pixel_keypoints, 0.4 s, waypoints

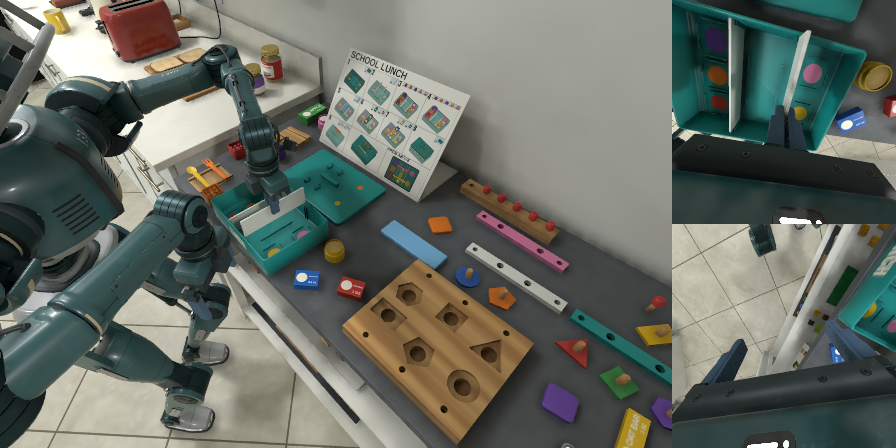R -229 121 712, 3 67 74, 19 -74 65, 110. L -151 -40 885, 3 67 74, 64 56 -53, 3. Base. Camera 730, -3 -67 -74

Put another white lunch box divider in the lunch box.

R363536499368636500394552499 L430426519441484519436479515 B500499500
